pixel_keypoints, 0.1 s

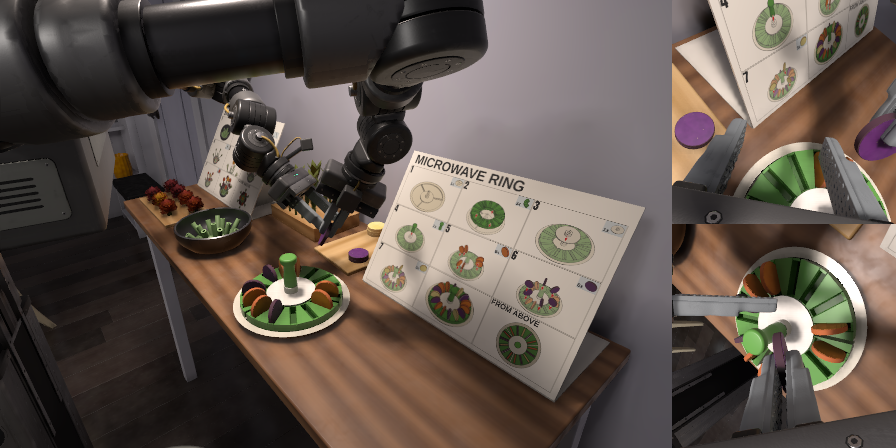R -14 8 742, -42 71 57, 90 42 14, 6. L -18 -10 828, 73 69 0, -31 33 -89, 60. Base. Camera 497, -4 -90 -43

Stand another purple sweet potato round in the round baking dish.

R509434492479513490493518492 L461429514494503527502486527 B500500500
